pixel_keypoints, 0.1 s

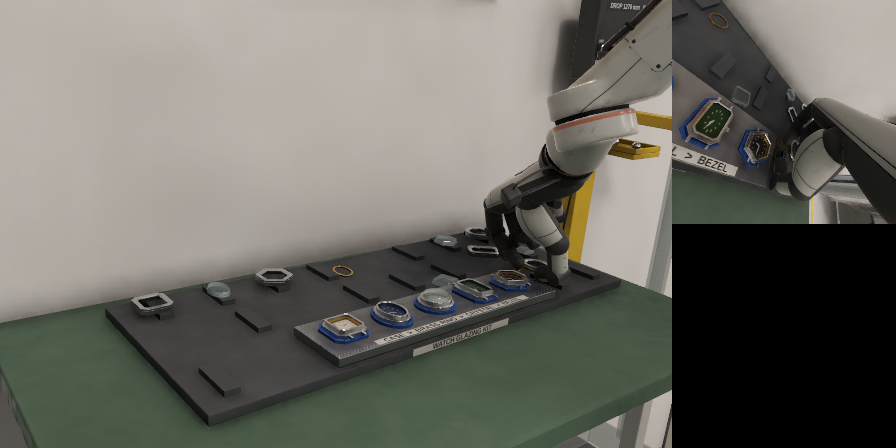R 278 71 986, 27 86 43, -42 -29 86, 16, tips 24 39 154, 25 91 156, 9 61 93, -14 58 83, -30 58 75. Base. Camera 370, 5 -95 -30

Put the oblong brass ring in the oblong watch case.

R678442482693563488683555475t500505498i501495498m500500497r500501497l500501498
